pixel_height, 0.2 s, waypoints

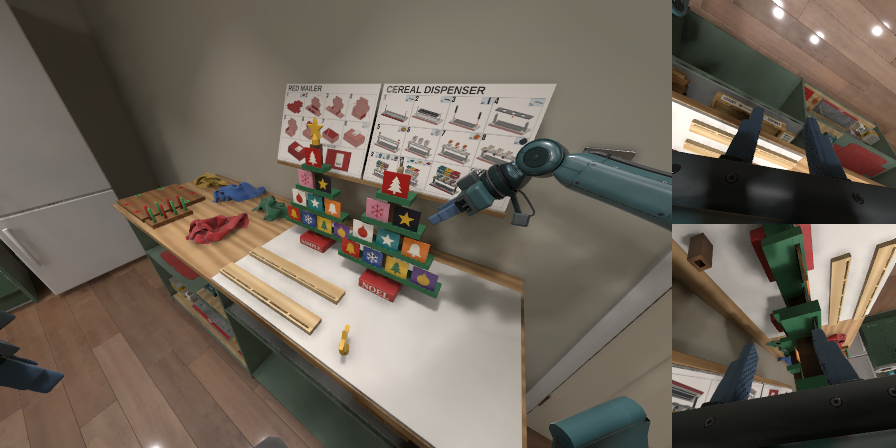R 254 269 477, -51 76 41, -63 0 -78, 58. L -381 308 137, 6 97 22, -96 0 27, 42. Base. Head -14 32. Camera 567, 0 53 85, 100 0 0

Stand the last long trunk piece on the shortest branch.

R441227249503505504500 L031374259 B500500500
